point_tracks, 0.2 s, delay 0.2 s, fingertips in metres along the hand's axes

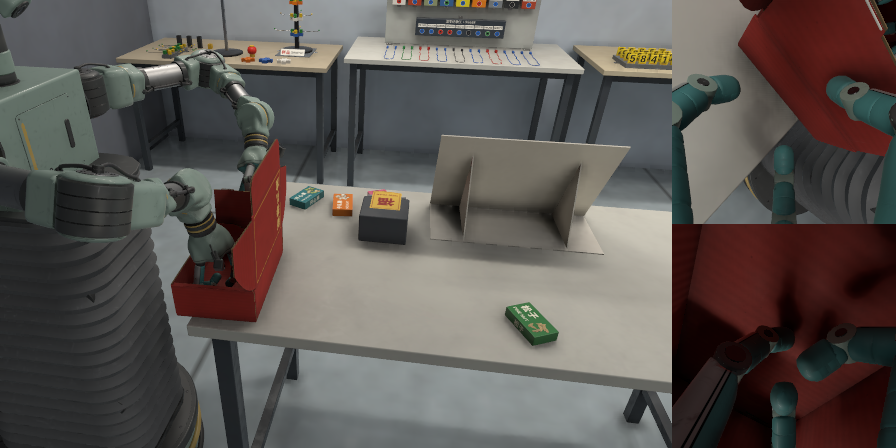R -234 126 1114, 21 78 59, -97 11 21, 9, tips 0 1 146, 16 9 108, -16 9 109. L -192 -43 1252, 6 97 -25, -22 -24 -95, 71, tips 0 43 147, 38 -22 147, -37 -22 147. Base. Camera 1469, 1 -86 -50
0: (207.3, 238.8, 1.043)
1: (233.5, 280.2, 1.111)
2: (221.0, 281.3, 1.117)
3 thumb: (0.000, 0.001, 0.146)
4 index: (0.016, 0.009, 0.108)
5 middle: (-0.016, 0.009, 0.109)
10: (255.4, 159.4, 1.283)
11: (249.5, 200.1, 1.209)
12: (263.1, 210.1, 1.295)
13 thumb: (0.000, 0.043, 0.147)
14 index: (0.038, -0.022, 0.147)
15 middle: (-0.037, -0.022, 0.147)
base: (0.000, 0.000, 0.000)

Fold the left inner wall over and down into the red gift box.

0: (208.1, 243.9, 1.049)
1: (235.2, 284.8, 1.116)
2: (219.3, 286.1, 1.123)
3 thumb: (0.000, -0.013, 0.153)
5 middle: (-0.016, 0.009, 0.108)
10: (252.7, 171.9, 1.256)
11: (245.3, 212.1, 1.176)
12: (259.7, 223.8, 1.262)
13 thumb: (0.000, 0.045, 0.147)
15 middle: (-0.038, -0.022, 0.147)
